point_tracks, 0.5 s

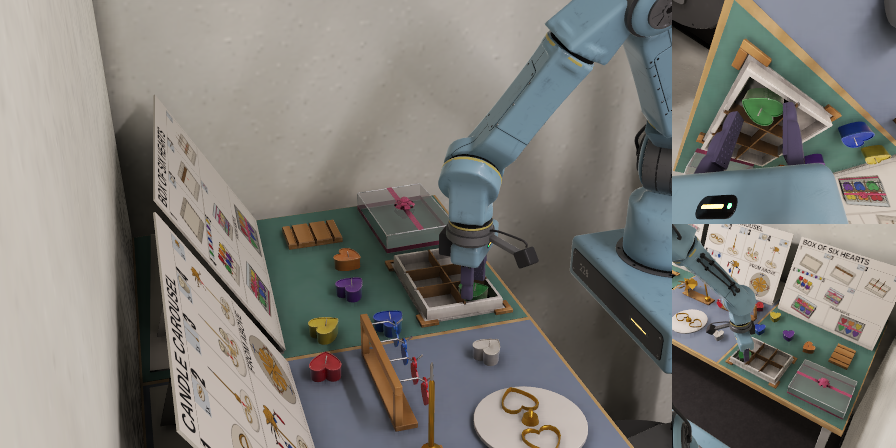R 199 98 1332, 4 89 46, -43 43 -79, 49. Camera 745, -4 -89 -46
0: (469.8, 217.5, 1.276)
1: (474.5, 277.4, 1.359)
2: (460.0, 299.8, 1.304)

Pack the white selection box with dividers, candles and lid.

0: (467.1, 189.8, 1.249)
1: (469.2, 251.1, 1.336)
2: (460.0, 276.3, 1.272)
